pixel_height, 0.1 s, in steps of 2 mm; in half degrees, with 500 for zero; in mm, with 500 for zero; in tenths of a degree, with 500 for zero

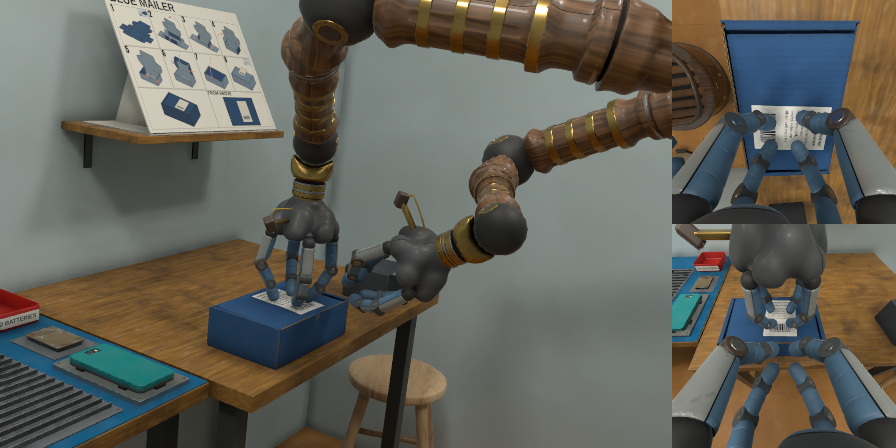R 83 374 1211, -70 56 44, 71 59 38, 27, tips 0 -23 179, 23 0 179, 0 23 179, -23 0 179. L -32 415 1276, -4 100 1, -97 -3 -24, 44, tips 0 37 183, 28 -1 180, 0 -27 180, -29 -1 181. Base. Camera 1309, 2 21 98, 99 -11 0

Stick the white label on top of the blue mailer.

R358286467500500500501t500500500i501500500m499500501r500500500 L301299441499499496493t500492498i497501499m500501499r503501498 B500500500
